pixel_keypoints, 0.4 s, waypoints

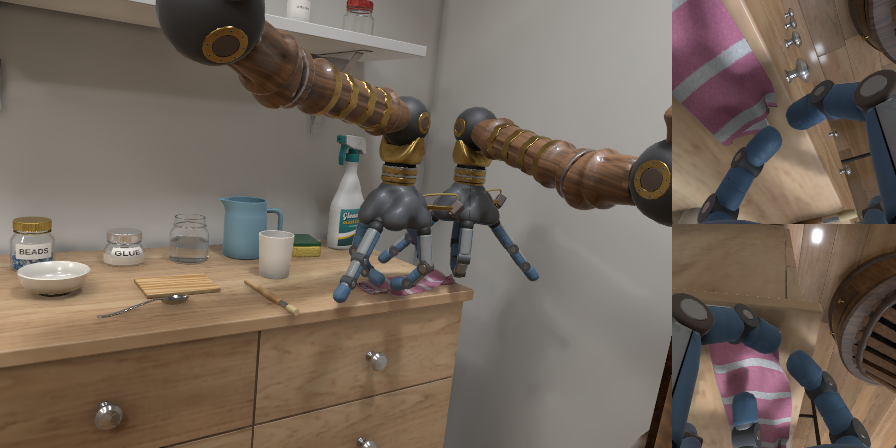R 237 98 1062, -9 98 18, -12 17 -98, 14, tips 0 -17 163, 145 0 159, 0 17 163, -145 0 159. L 89 108 939, -9 98 18, 80 18 -57, 13, tips 0 16 163, 145 0 157, 0 -16 163, -142 0 161. Camera 295, 9 -98 -18

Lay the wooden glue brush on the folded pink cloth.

R632473493622560495624567490t500500500i502500499m500500500r499500499 L560478490562584488543576491t500500500i500500500m500500500r496500496
